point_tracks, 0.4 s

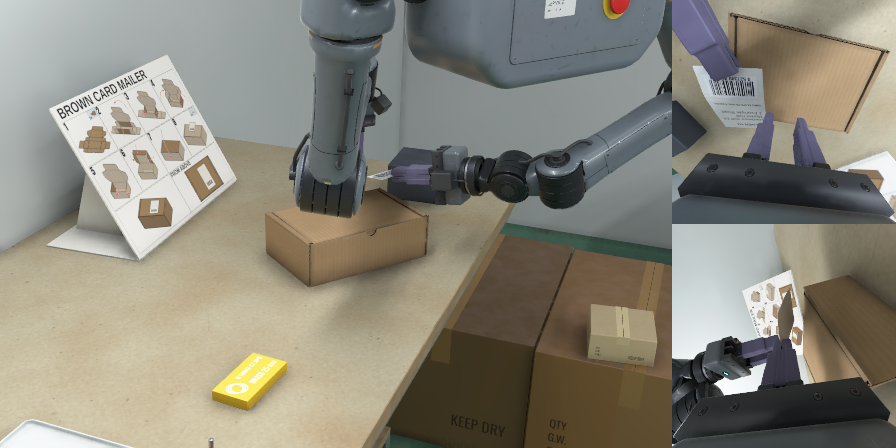R 115 -89 1632, -87 -5 48, 10 95 28, 0. L 16 -105 1636, -1 92 40, -85 20 -49, 30. Base. Camera 1517, 1 -92 -40
0: (462.8, 174.6, 1.574)
1: (398.9, 167.8, 1.630)
2: (399.8, 178.7, 1.635)
10: (344.9, 99.0, 1.588)
11: (331.7, 166.6, 1.624)
12: (355.5, 161.9, 1.648)
base: (0.000, 0.000, 0.000)

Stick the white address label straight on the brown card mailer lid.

0: (437.6, 191.9, 1.500)
1: (376.6, 181.1, 1.568)
2: (377.5, 192.4, 1.574)
10: (344.8, 99.1, 1.588)
11: (331.6, 166.7, 1.623)
12: (355.4, 162.0, 1.648)
